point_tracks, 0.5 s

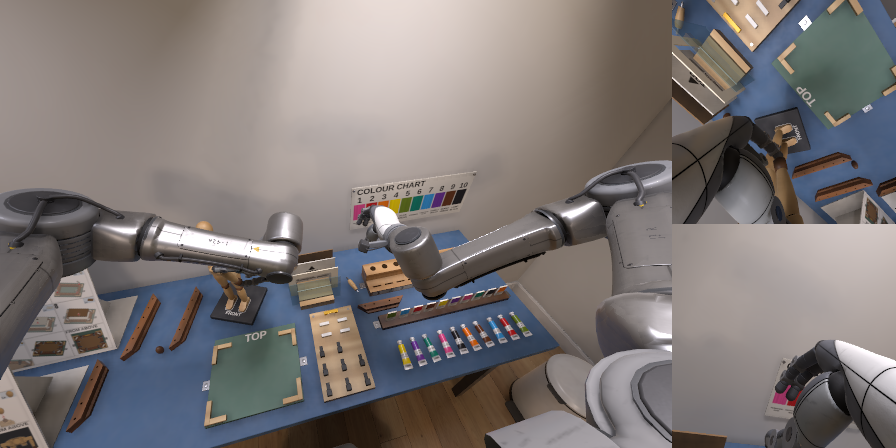R 73 21 678, -33 36 87, 9 -91 41, 42, tips 14 21 134, 26 79 135, 7 80 135, -11 44 71. L -270 140 645, -95 27 17, -29 -48 -83, 62, tips 10 3 134, 16 -102 136, 7 -48 68, -12 -47 60. Base. Head -13 42. Camera 804, 0 -74 -67
0: (384.0, 213.7, 0.573)
1: (361.2, 241.5, 0.665)
2: (362.3, 220.5, 0.690)
3: (0.014, 0.021, 0.134)
4: (0.026, 0.079, 0.135)
5: (0.007, 0.080, 0.135)
6: (-0.011, 0.044, 0.071)
10: (273.1, 265.9, 0.624)
11: (220.8, 272.0, 0.611)
12: (240.9, 281.3, 0.679)
13: (0.010, 0.003, 0.134)
14: (0.016, -0.102, 0.136)
15: (0.007, -0.048, 0.068)
16: (-0.012, -0.047, 0.060)
base: (0.000, 0.000, 0.000)
head: (-0.229, 0.734)

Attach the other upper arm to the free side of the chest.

0: (384.2, 213.6, 0.573)
1: (361.3, 241.4, 0.665)
2: (362.4, 220.5, 0.690)
3: (0.014, 0.022, 0.134)
4: (0.027, 0.080, 0.135)
6: (-0.011, 0.043, 0.070)
10: (276.7, 237.3, 0.672)
11: (226.8, 241.4, 0.629)
12: (236.2, 255.8, 0.680)
13: (0.010, -0.013, 0.136)
14: (0.017, -0.086, 0.138)
head: (-0.228, 0.734)
